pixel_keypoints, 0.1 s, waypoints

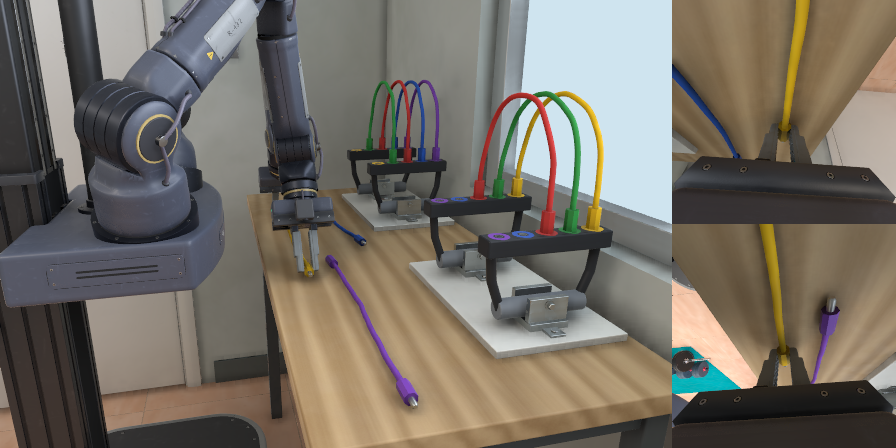R -51 75 954, 12 97 -21, 98 -8 19, 15. L -141 -44 1348, -10 68 72, -98 7 -20, 15. Base. Camera 376, -1 -96 -30

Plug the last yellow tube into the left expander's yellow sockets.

R464454496465549497476548494 L445411498440465498448464496 B500501500
